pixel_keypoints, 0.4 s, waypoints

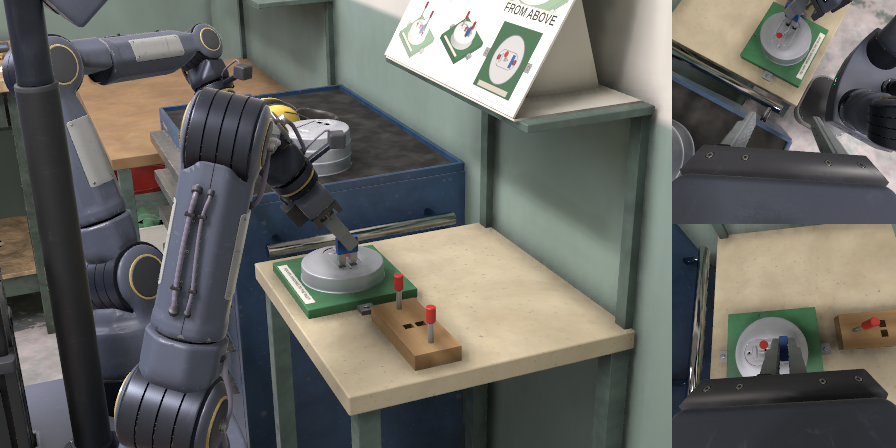R 17 24 1514, 57 66 48, 34 34 -88, 11. L -154 -95 1662, 38 93 -2, -72 29 -63, 80. Base. Camera 684, -4 -92 -38

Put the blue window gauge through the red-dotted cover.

R466456503508530500513537506 B500500500
